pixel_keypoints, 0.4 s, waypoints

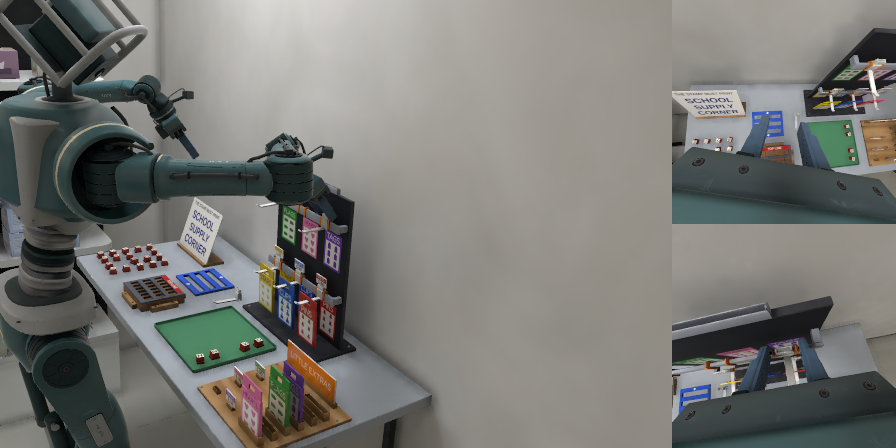R -26 -28 1577, 45 65 61, 58 31 -75, 40. L -401 -203 1828, 48 74 47, 34 34 -88, 40. Base. Camera 866, 7 -94 -34

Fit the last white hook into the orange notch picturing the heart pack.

R454418467466463479490482458 L341370504367425505363417504 B500500500
